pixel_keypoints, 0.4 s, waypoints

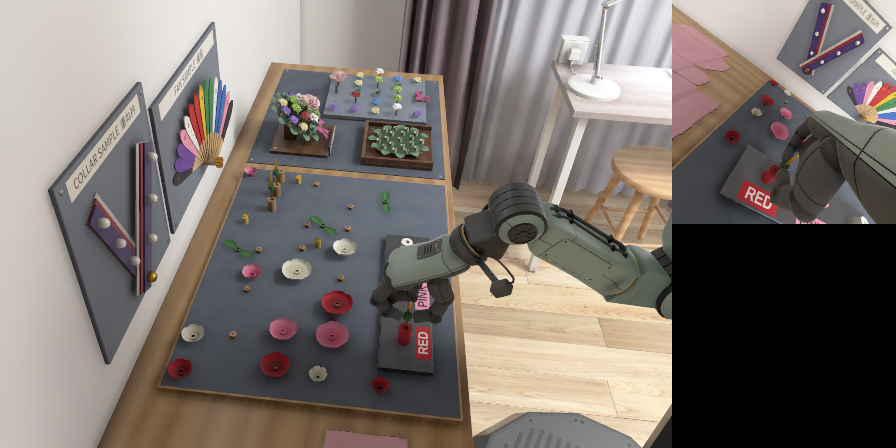R 115 155 980, -7 77 63, -98 -16 9, 7, tips 22 37 128, 25 72 131, 8 54 76, -13 51 68. Base. Camera 809, 4 -78 -63

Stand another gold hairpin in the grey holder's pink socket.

R580555496578638496558633496t500497500i499507499m500499512r500497511 B500500500
